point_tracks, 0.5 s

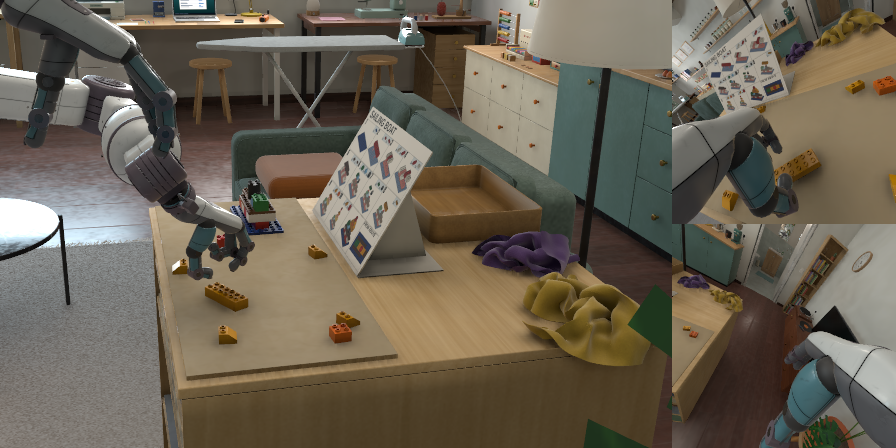R -264 -99 979, -3 94 34, 100 3 0, 119, tips 21 -14 152, 30 130 154, 6 130 155. L -220 96 1668, -2 94 35, -72 23 -66, 23, tips 24 -28 133, 25 -88 135, 9 -55 93. Base. Camera 736, 2 -94 -35
0: (91.2, 24.9, 0.938)
1: (35.8, 132.2, 0.979)
2: (160.3, 136.4, 0.979)
3: (0.021, -0.014, 0.152)
4: (0.030, 0.130, 0.154)
5: (0.006, 0.130, 0.155)
10: (217.6, 214.0, 1.626)
11: (209.9, 276.4, 1.654)
12: (228.0, 270.3, 1.682)
13: (0.024, -0.028, 0.133)
14: (0.025, -0.088, 0.135)
15: (0.009, -0.055, 0.093)
base: (0.000, 0.000, 0.000)

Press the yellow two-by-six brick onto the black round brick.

0: (91.0, 24.7, 0.938)
1: (35.7, 132.0, 0.979)
2: (160.1, 136.2, 0.979)
10: (224.5, 232.2, 1.641)
11: (216.8, 293.7, 1.669)
12: (234.6, 287.5, 1.697)
14: (0.025, -0.089, 0.135)
15: (0.009, -0.054, 0.092)
